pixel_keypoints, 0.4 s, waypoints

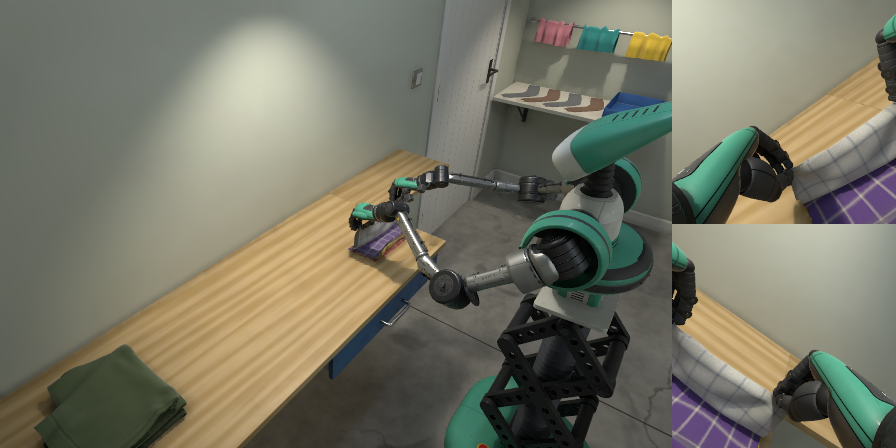R 219 -81 1841, -32 72 62, -77 -58 28, 0, tips 14 44 123, 22 50 125, 4 51 125, -12 47 122, -28 49 110. L 90 6 1711, -19 63 75, 70 62 -35, 0, tips 16 -42 122, 21 -56 125, 4 -54 124, -13 -51 122, -28 -53 109. Base. Camera 1924, 1 -83 -56

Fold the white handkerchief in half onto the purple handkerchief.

R573439500561477501558472500t503513495i499492497m501496498r500500500l500500500 L538477500530513501526507501t500492497i499508497m500501500r500499500l500499500 B500500500
